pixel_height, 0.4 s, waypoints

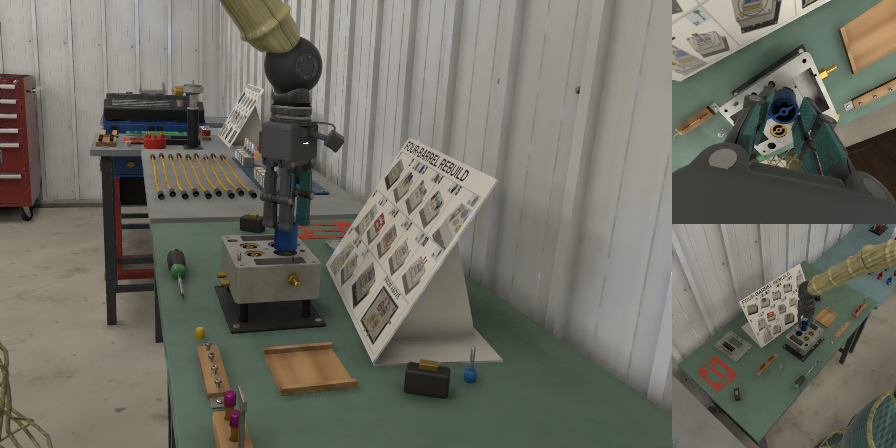R -64 251 991, -1 100 -1, -51 -1 -86, 35. Base. Camera 413, 1 26 97, 100 -6 0

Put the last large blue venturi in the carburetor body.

R286216159500500500490 B500500500
